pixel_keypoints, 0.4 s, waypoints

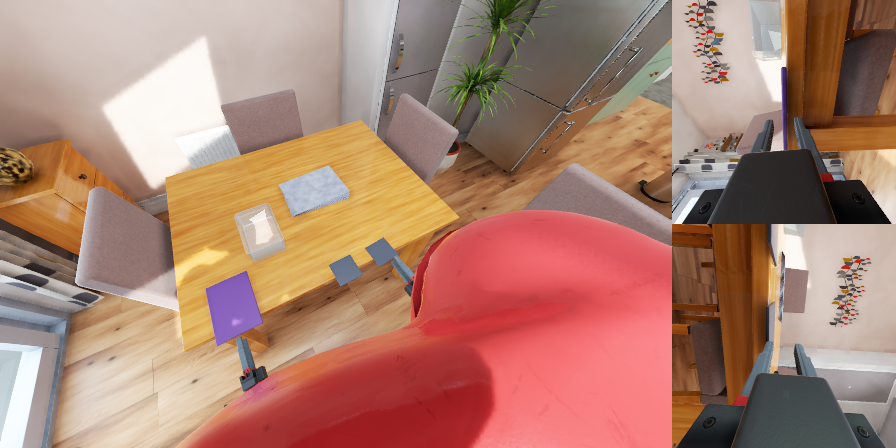R 234 146 877, -52 -70 49, 2 -59 -81, 30. L -309 389 737, -48 -70 52, 8 56 83, 30. Camera 834, 0 -57 -82

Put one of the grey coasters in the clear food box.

R576598525555564521558557521 L416732509409676505404673505
